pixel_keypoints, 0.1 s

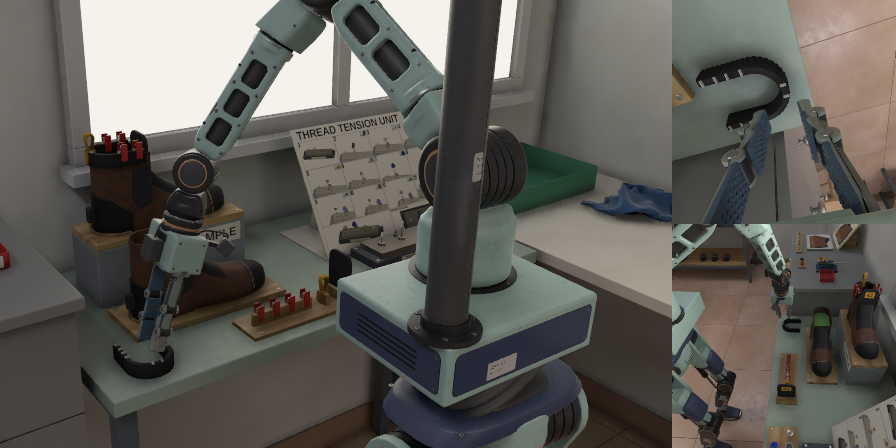R -300 179 1328, -29 94 20, 58 33 -74, 34. Base. Camera 757, 3 -93 -38

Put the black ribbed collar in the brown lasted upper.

R338581507315669508329692506 B500500500
